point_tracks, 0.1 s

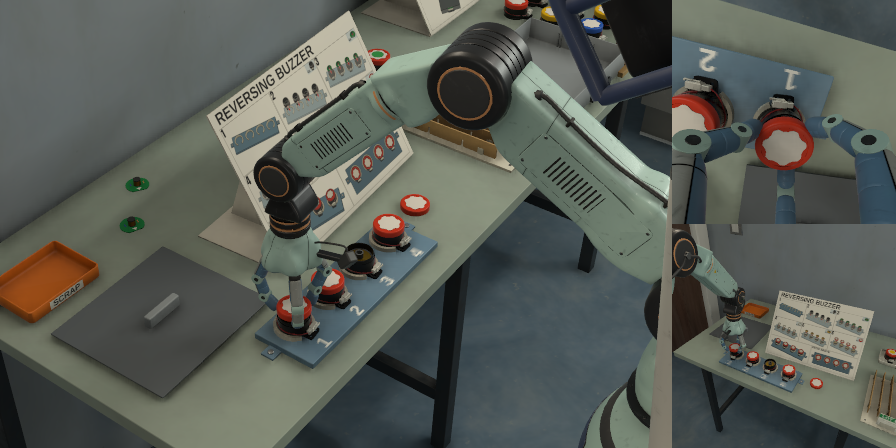R -64 126 1660, 1 81 58, -79 36 -49, 46, tips 0 -30 145, 28 14 146, -26 18 146. Base. Camera 1996, 1 -78 -62
0: (290.2, 242.7, 1.590)
1: (310.6, 296.8, 1.676)
2: (275.6, 314.1, 1.644)
3: (0.000, -0.030, 0.145)
4: (0.028, 0.014, 0.146)
5: (-0.026, 0.018, 0.146)
base: (0.000, 0.000, 0.000)

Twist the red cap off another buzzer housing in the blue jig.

0: (291.4, 236.7, 1.583)
1: (307.0, 291.7, 1.668)
2: (278.9, 304.7, 1.644)
3: (0.000, 0.001, 0.130)
4: (-0.009, -0.007, 0.122)
5: (0.012, -0.006, 0.121)
